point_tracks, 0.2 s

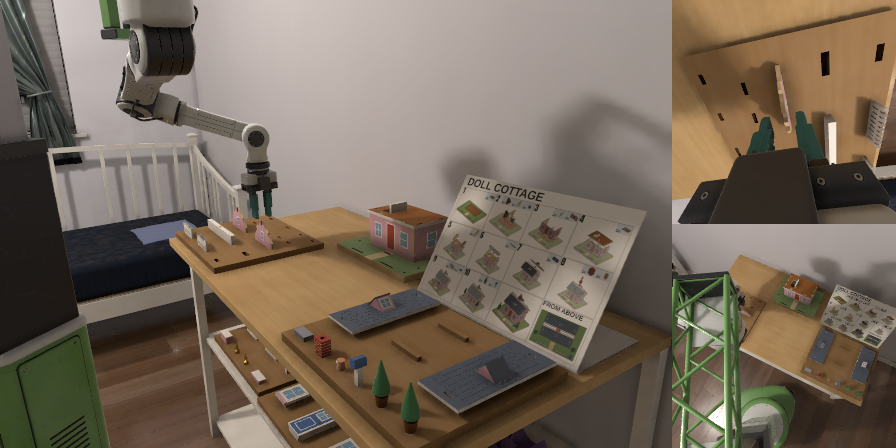R -220 -32 1511, 4 96 29, -86 18 -48, 30. Base. Camera 1314, -3 -96 -29
0: (257.5, 172.3, 1.476)
1: (268.6, 210.7, 1.523)
2: (253.0, 213.6, 1.498)
base: (0.000, 0.000, 0.000)

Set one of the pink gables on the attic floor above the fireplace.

0: (257.3, 173.0, 1.476)
1: (268.3, 211.4, 1.523)
2: (252.7, 214.3, 1.499)
